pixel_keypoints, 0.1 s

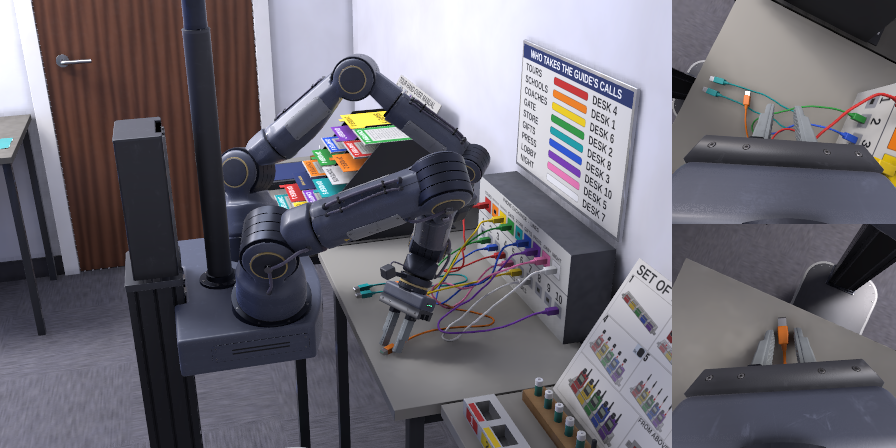R 117 251 1699, -35 94 5, -66 -28 69, 28. L 239 10 1918, -25 63 74, 83 -25 49, 28. Base. Camera 938, -3 -91 -40

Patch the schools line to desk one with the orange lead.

R574597500557679506551673494 L617455500
